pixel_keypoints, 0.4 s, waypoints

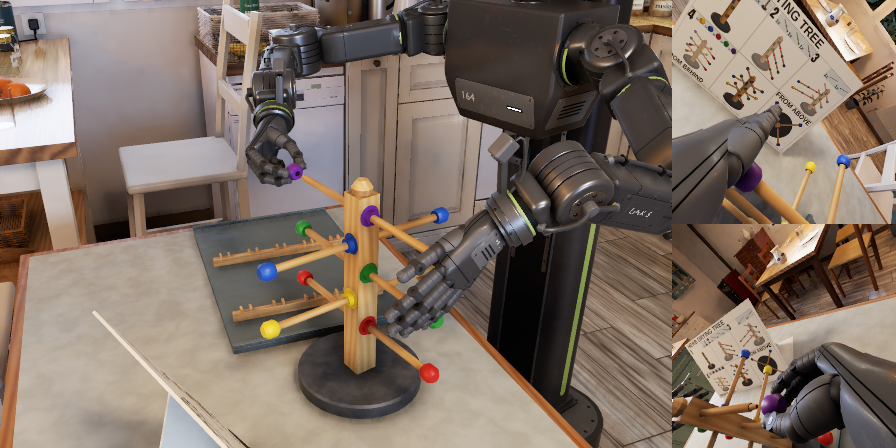R -65 -78 951, 64 56 -53, -76 55 -34, 14, tips 13 24 105, 20 52 105, 5 50 105, -9 36 47, -18 35 43. L 71 35 747, -82 2 58, 30 -84 45, 25, tips 47 -87 62, 23 -121 81, 3 -129 86, -15 -122 82, -33 -103 71. Base. Camera 611, 0 -90 -44

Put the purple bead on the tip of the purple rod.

R412361490464415486453427491t499515496i499494498m500491496r500500500l501499500 L654541510560514510549568508t500500500m500500500r501501500l500500500 B500500500
